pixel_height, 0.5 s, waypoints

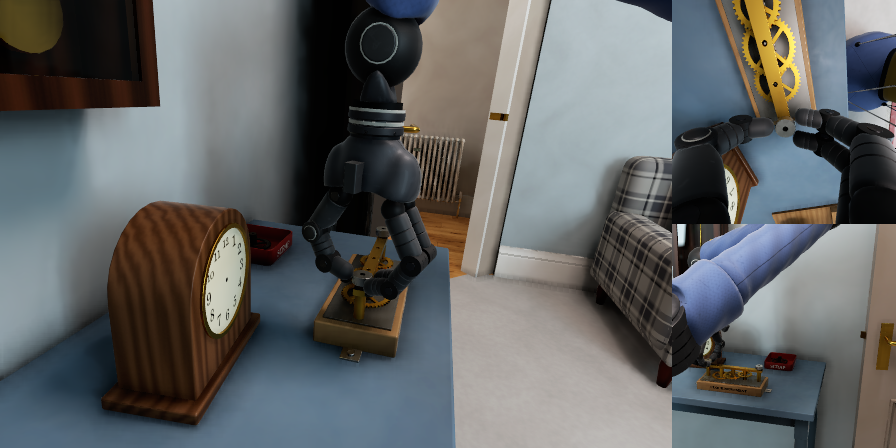R 44 219 436, 0 100 1, 85 0 -52, 23, tips 0 -24 159, 15 22 160, -15 22 160. Base. Camera 299, 2 32 95, 100 -7 0

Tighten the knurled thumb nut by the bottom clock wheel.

R359283080500389500499t500501500i500500500m500499500 B500500500
